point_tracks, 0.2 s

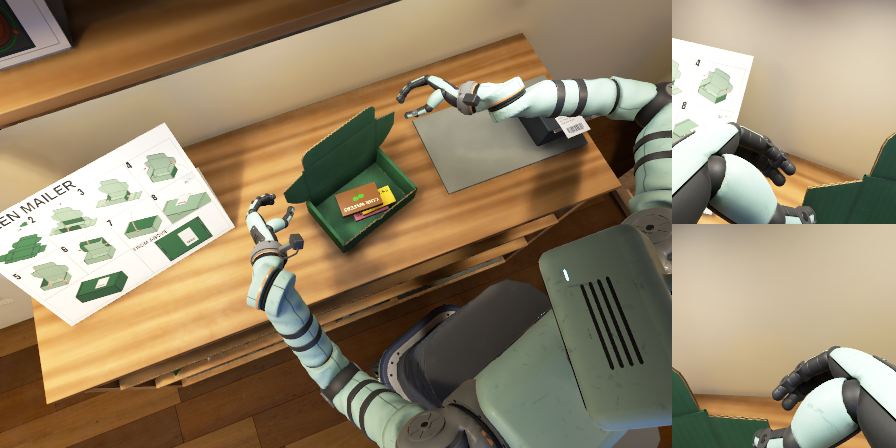R 149 -251 948, -81 43 41, -31 -89 32, 29, tips 13 19 105, 17 60 105, 3 61 106. L -111 -37 882, 43 -52 74, 86 48 -17, 31, tips 13 -18 104, 18 -61 105, 3 -61 105. Base. Camera 1826, -3 -33 -94
0: (456.8, 73.0, 0.899)
1: (409.2, 114.3, 0.940)
2: (400.8, 95.6, 0.956)
3: (0.013, 0.019, 0.105)
4: (0.017, 0.060, 0.105)
5: (0.003, 0.061, 0.106)
10: (243.6, 237.1, 0.794)
11: (289.9, 210.3, 0.878)
12: (268.4, 198.1, 0.886)
13: (0.013, -0.018, 0.104)
14: (0.018, -0.061, 0.105)
15: (0.003, -0.061, 0.105)
base: (0.000, 0.000, 0.000)

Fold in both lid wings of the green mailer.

0: (456.9, 73.1, 0.899)
1: (409.3, 114.3, 0.940)
2: (400.9, 95.7, 0.956)
5: (0.003, 0.060, 0.105)
10: (243.1, 235.3, 0.799)
11: (289.0, 206.2, 0.880)
12: (267.0, 195.0, 0.889)
14: (0.018, -0.060, 0.105)
base: (0.000, 0.000, 0.001)
